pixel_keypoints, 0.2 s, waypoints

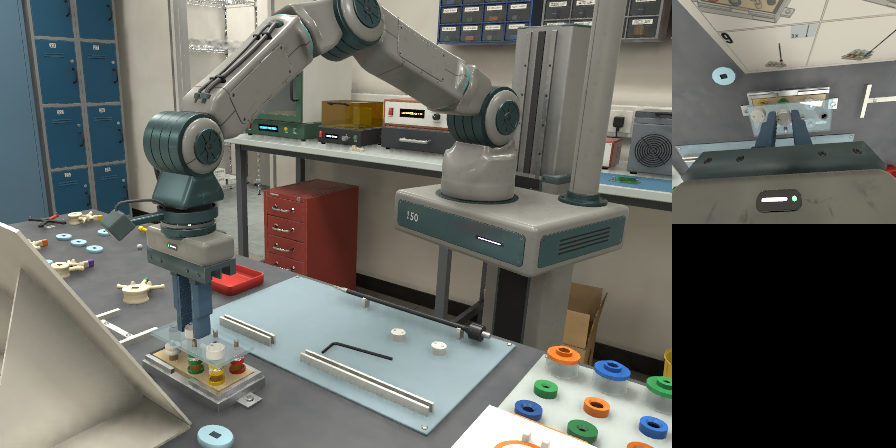R -177 124 676, -2 96 26, -79 -18 59, 21. Camera 385, 2 -96 -27

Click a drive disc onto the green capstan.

R352512499362653509353646491
